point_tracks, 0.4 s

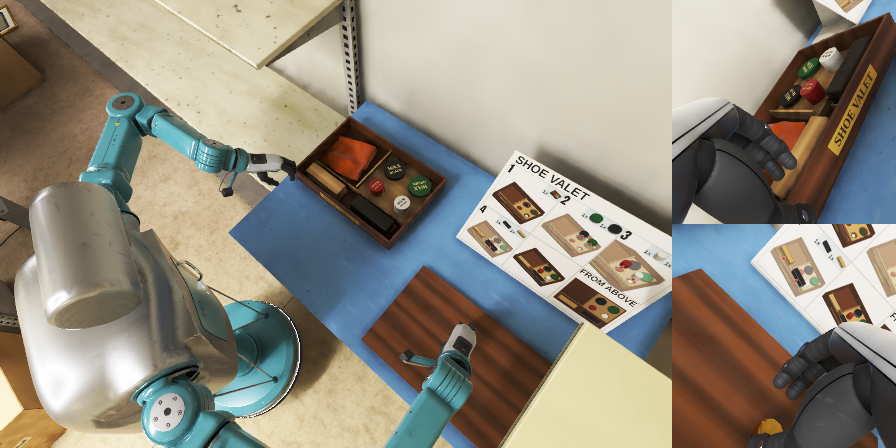R 278 288 845, 11 40 91, 65 -72 24, 46, tips 15 17 124, 21 77 126, 4 78 125. L -155 -130 1028, 30 33 89, -92 37 17, 34, tips 15 -22 124, 21 -71 125, 5 -71 125. Base. Camera 987, -11 -40 -91
0: (461.7, 337.5, 0.735)
1: (442.9, 353.8, 0.837)
2: (458.4, 331.8, 0.853)
3: (0.015, 0.017, 0.124)
4: (0.021, 0.077, 0.126)
5: (0.004, 0.078, 0.125)
10: (262.5, 158.1, 0.921)
11: (274.1, 182.1, 1.033)
12: (290.5, 175.0, 1.024)
13: (0.015, -0.022, 0.124)
14: (0.021, -0.071, 0.125)
15: (0.005, -0.071, 0.125)
base: (0.000, 0.000, 0.000)

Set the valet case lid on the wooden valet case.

0: (469.0, 344.6, 0.733)
1: (449.1, 359.6, 0.835)
2: (465.5, 338.1, 0.850)
3: (0.015, 0.016, 0.124)
10: (262.5, 158.1, 0.921)
11: (274.0, 182.1, 1.033)
12: (290.5, 174.9, 1.024)
